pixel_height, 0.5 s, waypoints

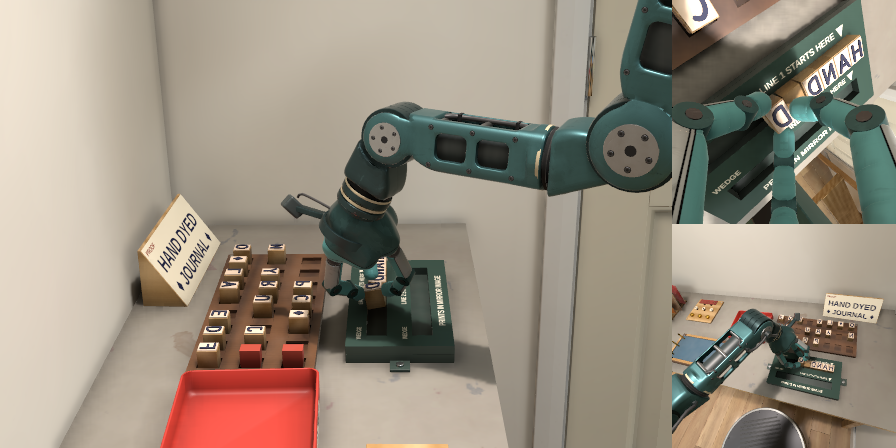R 30 544 1149, 13 85 51, 83 -37 41, 21, tips 0 -21 152, 12 7 150, -18 11 152. Camera 601, -1 37 93, 100 3 0

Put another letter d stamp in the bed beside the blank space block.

R375285048501500517486t500501500i500500500m502499500
